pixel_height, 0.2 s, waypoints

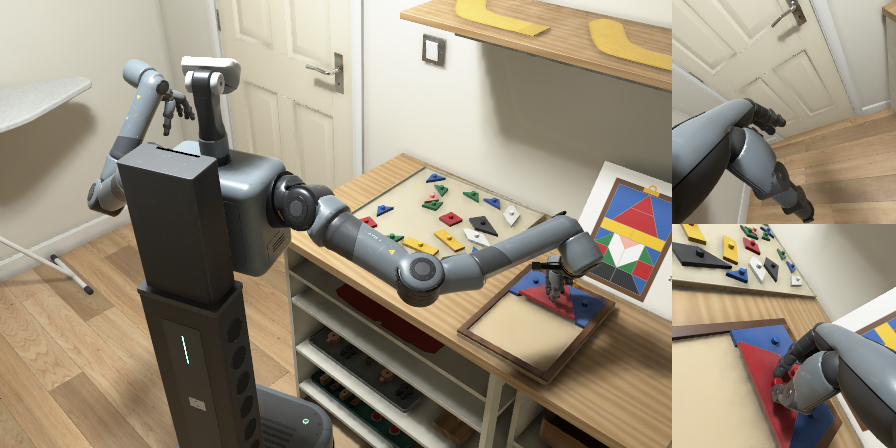R 494 1050 1206, 1 100 -1, 14 1 99, 1, tips 17 32 123, 24 57 125, 6 44 70, -13 41 62. L -507 877 1826, 0 100 0, -42 0 -91, 96, tips 17 13 122, 29 -106 123, 6 -107 125, -18 -107 121. Base. Camera 1105, -2 57 82, 100 3 0

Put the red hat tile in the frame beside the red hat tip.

R552293050500501500499t501504499i500496499m500500500r500500500 L177123228 B500500500
